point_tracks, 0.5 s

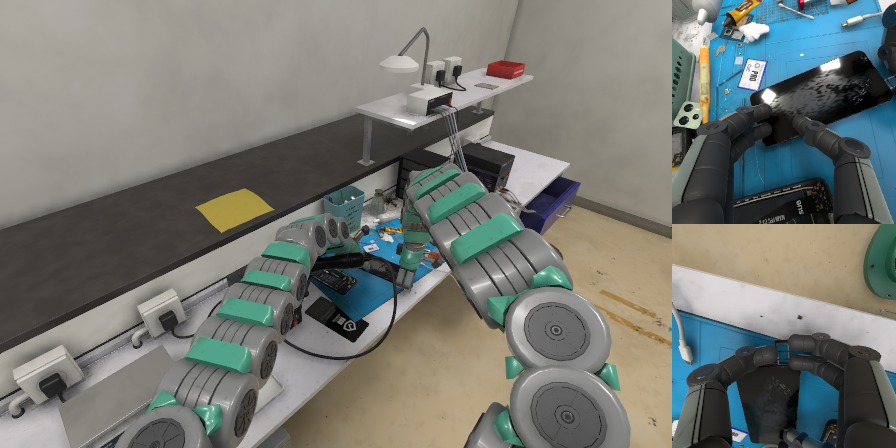R 212 177 1035, 0 81 58, -50 50 -71, 9, tips 0 -15 130, 12 12 131, -12 12 131. L 84 112 1085, 42 37 83, 56 61 -56, 23, tips 0 18 144, 12 -21 147, -12 -21 146. Camera 748, 0 -82 -58
0: (411.9, 251.8, 0.966)
1: (408.4, 279.8, 1.046)
2: (404.9, 286.0, 1.025)
3: (0.000, -0.015, 0.130)
4: (0.012, 0.012, 0.131)
5: (-0.012, 0.012, 0.131)
10: (346.9, 247.1, 0.985)
11: (366.4, 263.8, 1.073)
12: (358.1, 254.6, 1.097)
13: (0.000, 0.018, 0.144)
14: (0.012, -0.021, 0.147)
15: (-0.012, -0.021, 0.146)

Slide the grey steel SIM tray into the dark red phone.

0: (411.2, 251.7, 0.966)
1: (407.6, 280.3, 1.044)
2: (404.3, 285.6, 1.026)
3: (0.000, -0.014, 0.130)
4: (0.012, 0.011, 0.131)
5: (-0.012, 0.011, 0.131)
10: (346.5, 250.1, 0.992)
11: (366.2, 267.3, 1.078)
12: (357.3, 257.2, 1.104)
13: (0.000, 0.022, 0.146)
15: (-0.012, -0.021, 0.147)
